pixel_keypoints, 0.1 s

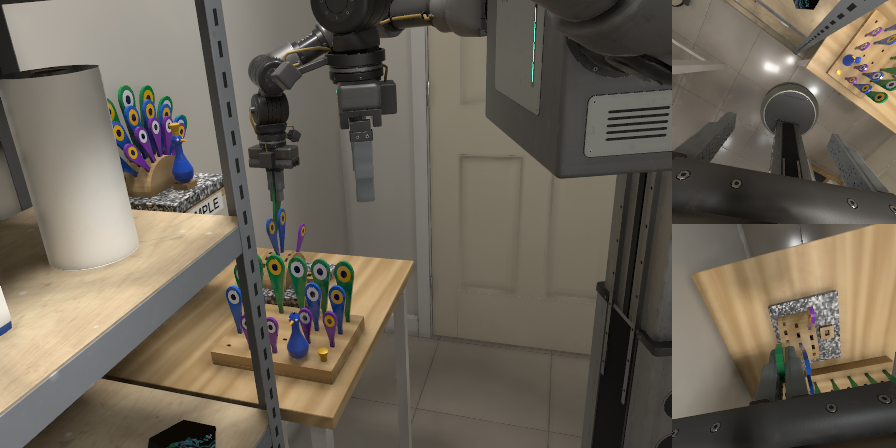R -142 -67 1397, 5 95 31, 94 6 -34, 5. L 34 -61 729, 8 92 38, -1 -38 92, 110. Base. Camera 663, -8 -92 -38

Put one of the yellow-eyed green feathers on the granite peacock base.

R436387500438460499444461501 L519282500 B500500500
